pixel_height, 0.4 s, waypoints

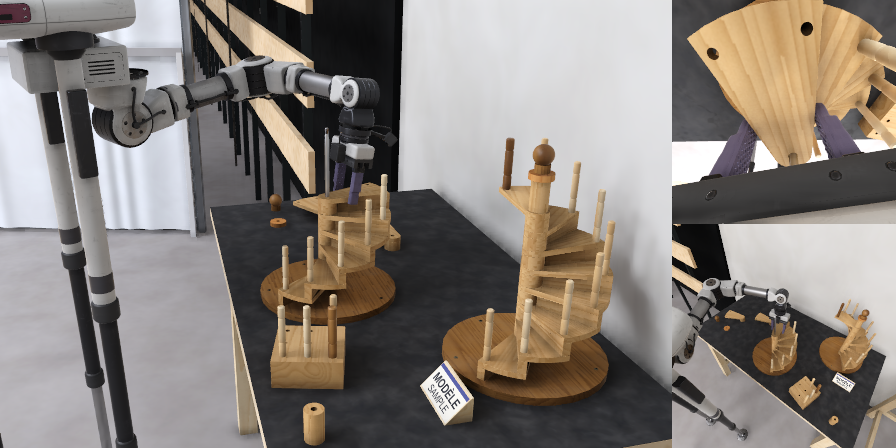R 19 516 1511, -14 99 -7, 47 0 -88, 60. Base. Camera 746, 0 36 93, 100 0 0

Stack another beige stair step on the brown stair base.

R344194229500500500512 B500500500
